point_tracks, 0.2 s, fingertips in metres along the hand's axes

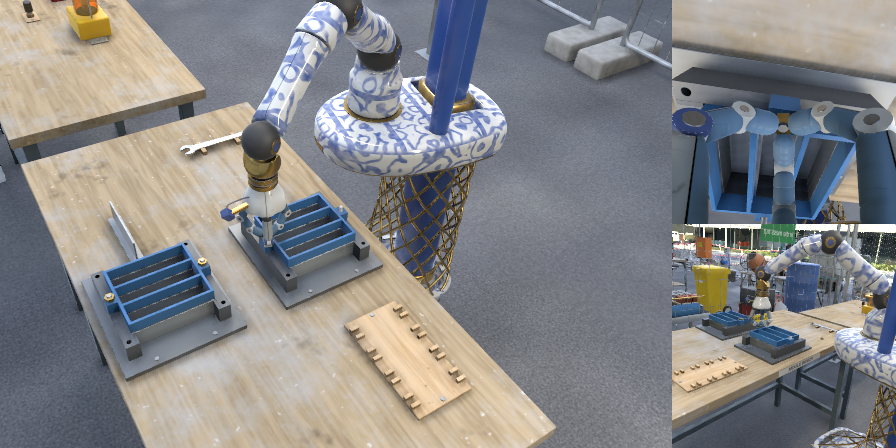R -151 28 1355, -4 73 68, -20 -67 71, 11, tips 0 -14 132, 11 6 132, -12 7 133. Base. Camera 1031, 5 -73 -68
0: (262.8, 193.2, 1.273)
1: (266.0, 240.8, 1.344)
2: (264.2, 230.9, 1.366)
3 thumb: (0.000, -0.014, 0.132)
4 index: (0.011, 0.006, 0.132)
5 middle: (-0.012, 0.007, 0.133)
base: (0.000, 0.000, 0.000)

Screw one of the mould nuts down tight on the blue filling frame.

0: (262.8, 193.8, 1.277)
1: (265.6, 239.5, 1.352)
2: (264.5, 233.1, 1.366)
3 thumb: (0.000, -0.008, 0.129)
4 index: (0.003, 0.003, 0.127)
5 middle: (-0.004, 0.003, 0.128)
